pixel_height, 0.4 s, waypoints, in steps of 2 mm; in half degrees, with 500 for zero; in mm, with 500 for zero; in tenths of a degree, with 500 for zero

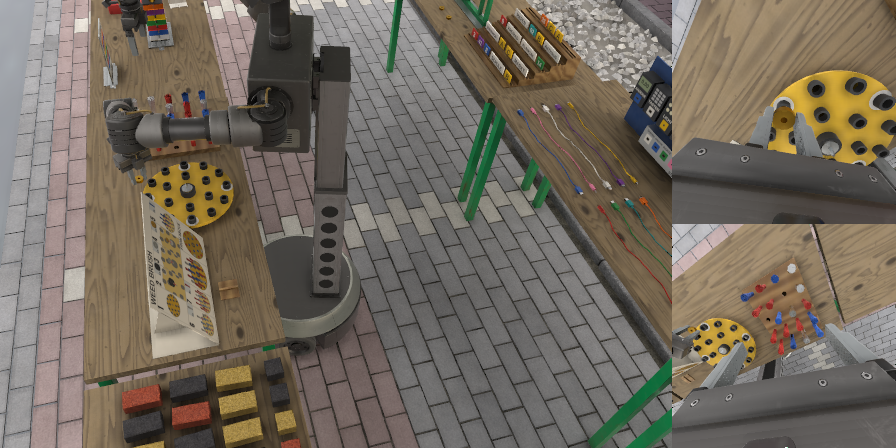R -637 1127 1791, 0 100 0, 0 0 100, 110. L -612 1411 1407, 0 100 0, 73 0 68, 29. Base. Camera 2343, 3 75 66, 100 -4 0

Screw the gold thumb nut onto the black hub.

R138041608500500500500 L180171472500491499485 B500500500
